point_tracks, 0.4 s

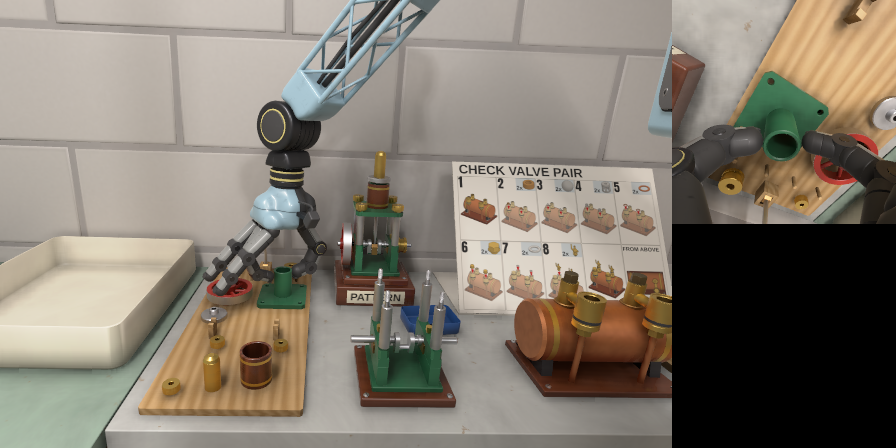R -102 101 761, -8 96 27, -85 8 -53, 36, tips 0 -32 158, 30 124 157, 0 27 160, -30 125 157. Base. Camera 376, 4 -96 -29
0: (284.0, 214.9, 0.729)
1: (294.2, 274.5, 0.776)
2: (267.0, 278.8, 0.747)
3: (0.000, -0.032, 0.158)
4: (0.030, 0.124, 0.157)
5: (0.000, 0.027, 0.160)
6: (-0.030, 0.125, 0.157)
base: (0.000, 0.000, 0.000)

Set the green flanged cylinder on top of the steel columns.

0: (284.5, 216.0, 0.729)
1: (289.4, 276.3, 0.771)
2: (272.9, 278.9, 0.753)
3: (0.000, -0.023, 0.154)
4: (0.030, 0.121, 0.160)
5: (0.000, 0.011, 0.153)
6: (-0.030, 0.120, 0.161)
